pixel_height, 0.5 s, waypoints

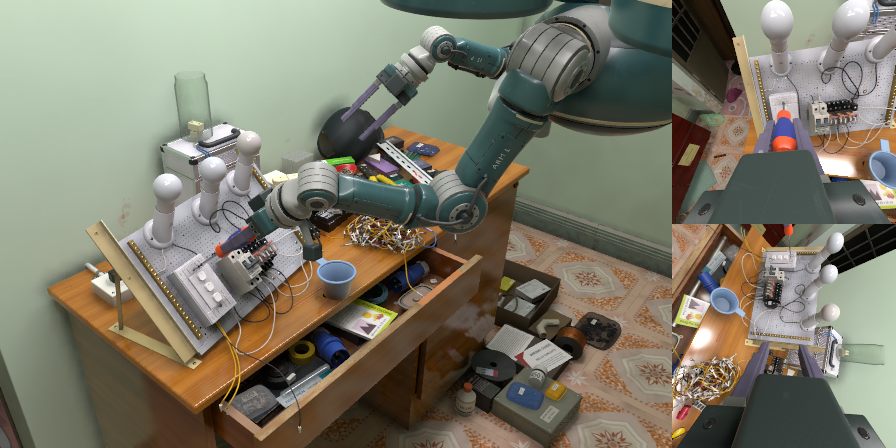R 41 477 1197, -70 69 -15, -69 -63 35, 42. L -172 568 893, -64 67 38, 53 3 85, 25. Camera 909, 0 51 86, 100 0 0

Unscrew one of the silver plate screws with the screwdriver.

R355125431 L234241342410590551475
